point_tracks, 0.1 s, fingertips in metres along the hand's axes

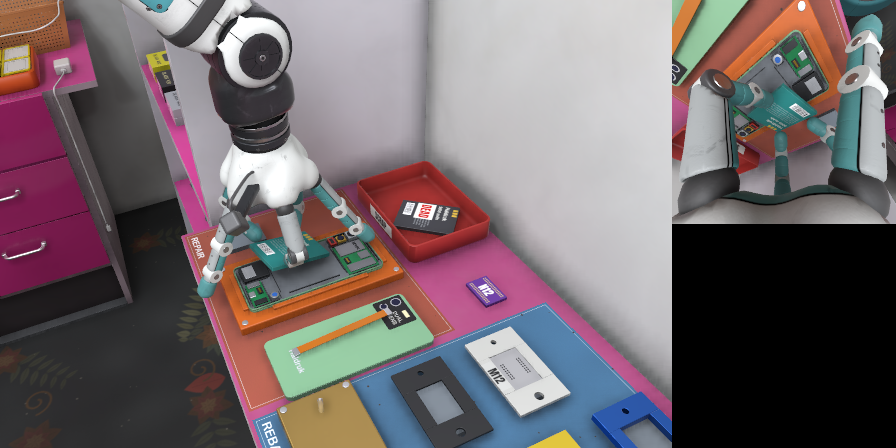R -63 24 701, 8 75 66, -39 -59 71, 53, tips 0 -33 136, 99 -32 140, 24 29 139, -23 24 138, -95 -31 143. Base. Camera 491, -7 -78 -62
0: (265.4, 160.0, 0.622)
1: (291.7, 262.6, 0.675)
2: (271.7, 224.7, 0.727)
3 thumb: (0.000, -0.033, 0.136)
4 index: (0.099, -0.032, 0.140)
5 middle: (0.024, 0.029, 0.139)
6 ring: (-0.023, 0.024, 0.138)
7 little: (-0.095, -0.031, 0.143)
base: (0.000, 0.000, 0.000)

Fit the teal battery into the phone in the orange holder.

0: (277.1, 169.3, 0.616)
1: (301.5, 268.7, 0.673)
2: (283.0, 235.1, 0.718)
3 thumb: (0.000, -0.027, 0.133)
4 index: (0.100, -0.033, 0.140)
5 middle: (0.021, 0.023, 0.137)
6 ring: (-0.018, 0.025, 0.137)
7 little: (-0.100, -0.032, 0.140)
